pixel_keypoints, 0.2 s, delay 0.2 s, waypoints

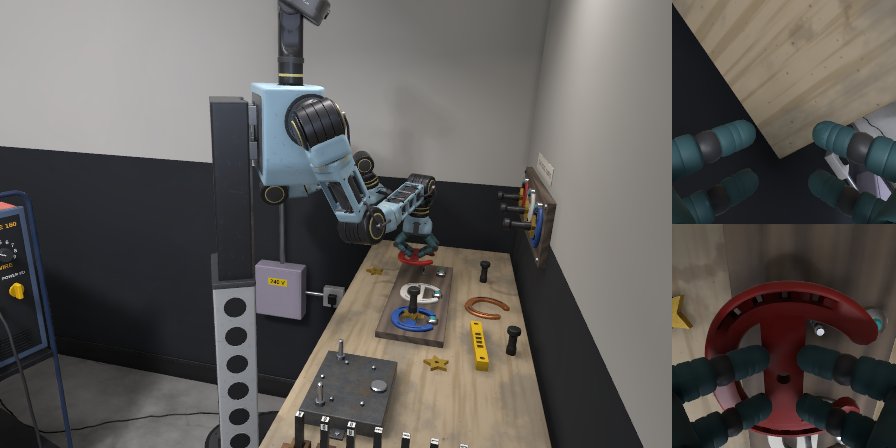R 237 101 1465, -2 95 30, 97 10 -24, 15, tips 19 -16 109, 19 15 108, -19 15 108, -19 -16 109. L 165 -17 1706, 35 84 42, -75 52 -42, 32, tips 19 24 109, 19 -24 109, -19 -25 109, -19 24 109. Base. Camera 609, 3 -95 -30

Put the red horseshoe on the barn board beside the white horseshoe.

R589498507582553506588555508t500506496i500491494m500489493r500511492 L535447501542496501550487499t500500500i500500500m500500500r500500500 B500500500
